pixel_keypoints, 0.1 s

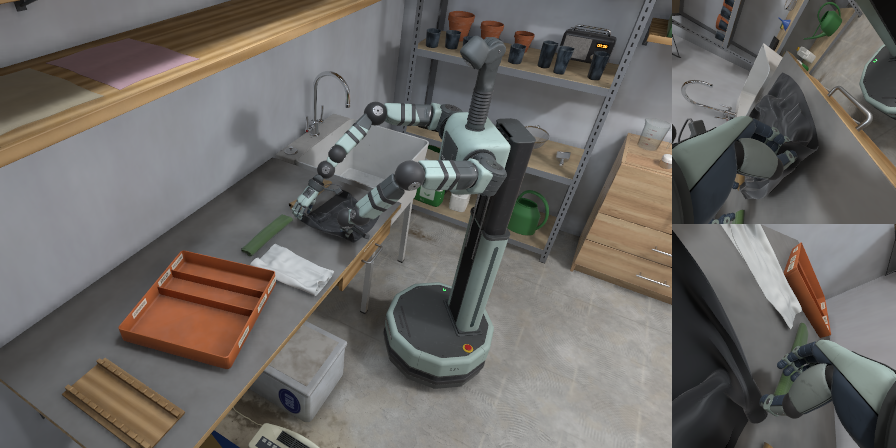R -127 -39 1870, -22 69 69, -62 45 -65, 40, tips 12 14 105, 18 66 105, 3 66 105, -11 66 102. L 42 43 1796, -20 69 70, -28 64 -71, 0, tips 15 -40 101, 18 -50 106, 4 -46 104, -10 -42 102. Base. Camera 2039, 3 -78 -62

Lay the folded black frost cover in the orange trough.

R472454499471481499463490504t500500500i500500500m500500500r500500500 L517482500t502476485i498523489m500508495r500500500 B500500500
